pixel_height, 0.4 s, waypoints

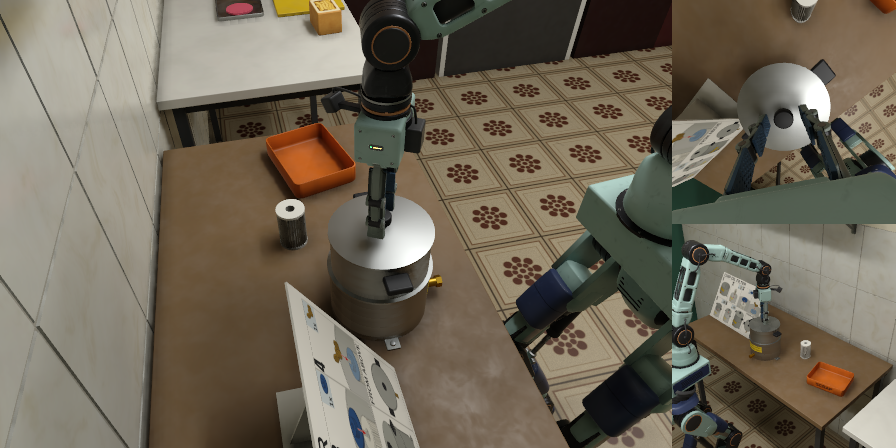R 52 541 579, 0 100 0, 30 0 95, 53. Camera 761, -2 70 72, 100 3 0

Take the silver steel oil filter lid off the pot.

R380211220500500500468
